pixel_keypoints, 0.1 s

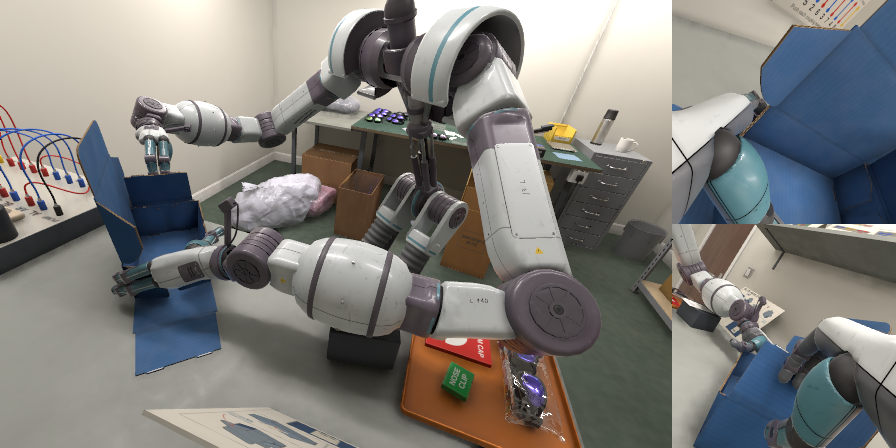R -445 -112 792, 17 99 -3, 39 -9 -92, 52, tips 21 23 153, 30 93 155, 6 97 154. L -348 62 656, -53 -13 84, 78 -45 42, 119, tips 22 45 129, 30 -161 130, 6 -176 138. Base. Camera 491, 9 -85 -51

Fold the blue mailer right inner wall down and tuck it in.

R320378491330449484327440492t500500500i500500500m500499500 L343562502369519501304566501t499500500i500501501m500500500 B500500500
